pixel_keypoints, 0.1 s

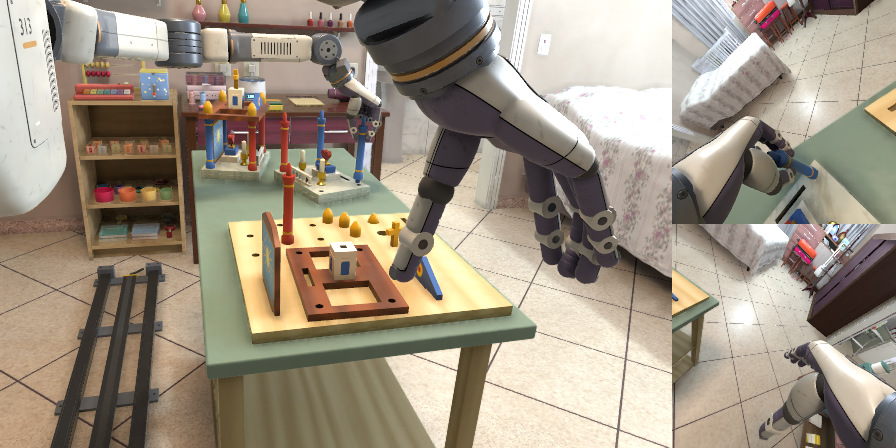R 101 23 360, -5 92 38, 96 -5 26, 96, tips 15 -12 123, 21 106 124, 4 106 125, -13 107 122, -28 104 102. L 66 -216 1293, -5 93 38, -96 5 -26, 12, tips 14 -29 124, 24 -56 126, 6 -57 125, -10 -41 61, -21 -40 55. Base. Camera 439, 5 -92 -38

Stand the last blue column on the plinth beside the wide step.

R679278500 L531293499524368501531368498t501495499i499504499m500501500r500500500l500500500 B500500500
